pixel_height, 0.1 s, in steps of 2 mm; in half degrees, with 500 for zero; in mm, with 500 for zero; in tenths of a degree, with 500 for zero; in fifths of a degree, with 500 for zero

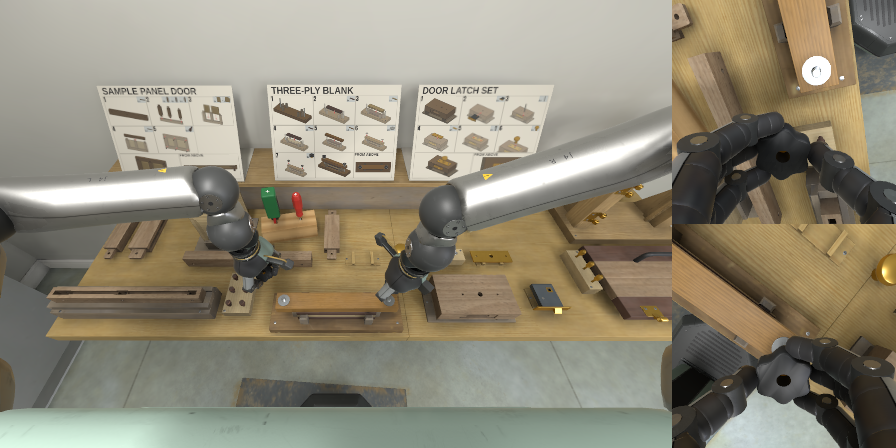R 137 597 279, -7 98 18, 75 -7 66, 37, tips 0 -28 145, 23 11 146, 0 26 146, -23 13 147. L -181 601 315, 1 99 16, -34 15 -93, 36, tips 0 27 145, 23 -9 146, 0 -27 145, -23 -16 146. Base. Head 0 52. Camera 1625, 0 79 61, 100 0 0

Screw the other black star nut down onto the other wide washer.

R403292508481500492485t500523492i500490495m500485495r500488495 L267280508484500501485t500476492i500502499m500516495r500518492 B500500500 E501500
